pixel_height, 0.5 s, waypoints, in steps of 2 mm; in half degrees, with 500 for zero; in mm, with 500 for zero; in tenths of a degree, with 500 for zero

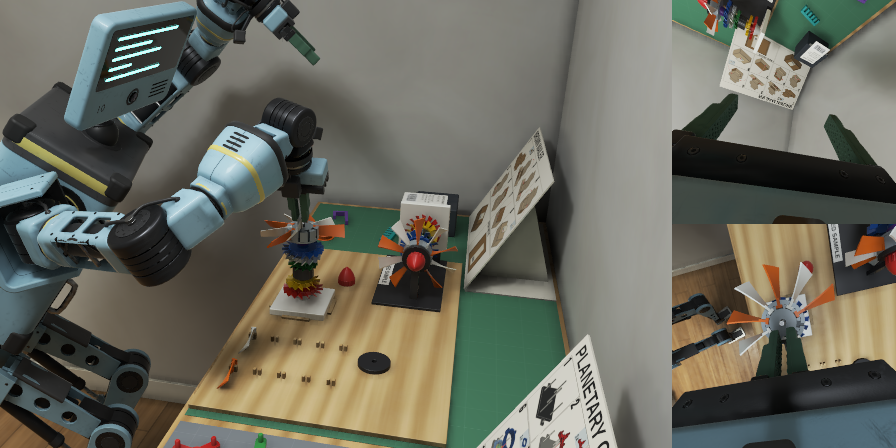R -60 487 1185, 7 94 34, 98 0 -20, 8. L -51 236 1483, 70 71 8, -11 0 99, 110. Base. Camera 1503, 1 39 92, 100 -2 0

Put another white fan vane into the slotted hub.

R299218503500503501492 B500500500
